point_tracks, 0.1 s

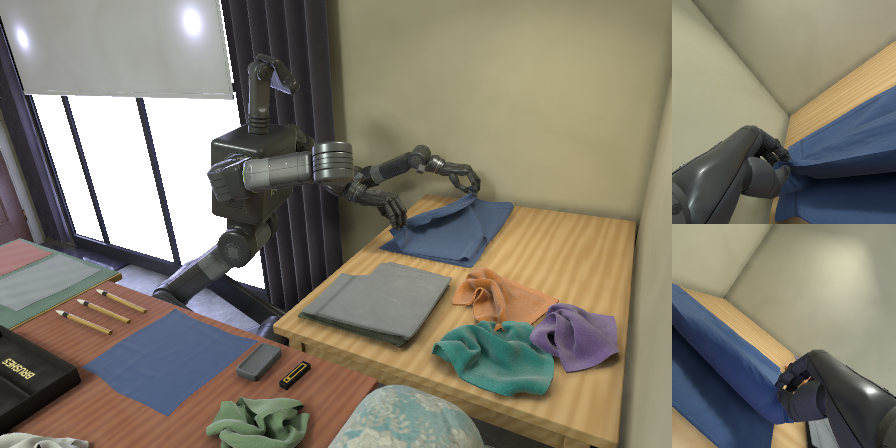R 187 -2 1367, 51 85 12, 73 -35 -58, 0, tips 16 49 120, 23 59 126, 4 55 125, -12 50 122, -28 51 109. L 472 -107 1615, 51 85 15, -76 36 54, 0, tips 15 -49 120, 22 -60 126, 2 -59 126, -13 -51 122, -28 -53 109. Base. Camera 1413, -7 -92 -40
0: (378.0, 187.4, 1.352)
1: (395.4, 223.7, 1.372)
2: (400.9, 221.3, 1.361)
3: (0.016, 0.049, 0.120)
4: (0.023, 0.059, 0.126)
5: (0.004, 0.055, 0.125)
6: (-0.012, 0.050, 0.122)
7: (-0.028, 0.051, 0.109)
10: (453.9, 162.6, 1.596)
11: (467.4, 193.4, 1.620)
12: (472.6, 191.1, 1.610)
13: (0.015, -0.049, 0.120)
14: (0.022, -0.060, 0.126)
15: (0.002, -0.059, 0.126)
16: (-0.013, -0.051, 0.122)
17: (-0.028, -0.053, 0.109)
base: (0.000, 0.000, 0.000)

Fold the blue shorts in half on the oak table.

0: (372.9, 194.6, 1.372)
1: (390.8, 229.9, 1.390)
2: (396.1, 227.5, 1.378)
3: (0.021, 0.078, 0.101)
4: (0.020, 0.033, 0.114)
5: (0.005, 0.043, 0.119)
6: (-0.012, 0.051, 0.122)
7: (-0.027, 0.052, 0.109)
10: (451.8, 165.7, 1.604)
11: (466.5, 195.9, 1.626)
12: (471.6, 193.5, 1.615)
13: (0.021, -0.078, 0.102)
14: (0.020, -0.033, 0.113)
15: (0.005, -0.045, 0.119)
16: (-0.012, -0.051, 0.121)
